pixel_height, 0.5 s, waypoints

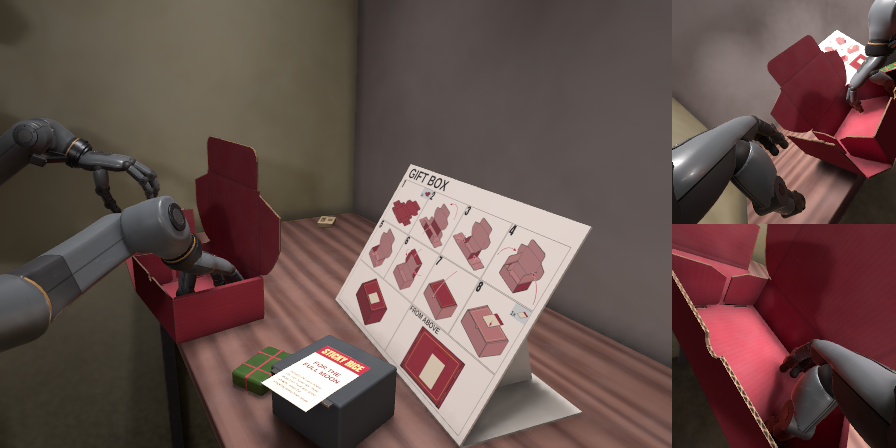R -224 410 797, 0 100 1, 51 -1 86, 71, tips 17 3 123, 27 88 125, 6 92 124, -17 91 121. L -440 275 1041, 37 93 4, -92 37 -11, 65, tips 17 -6 123, 27 -87 125, 6 -88 124, -16 -88 121. Base. Camera 429, 0 29 96, 100 -2 0

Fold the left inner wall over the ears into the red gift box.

R207313010499500501499t500501500i500502500m500499501r500500500 L142215121499513517473t500485500i499514500m500514500r501514500 B500500500
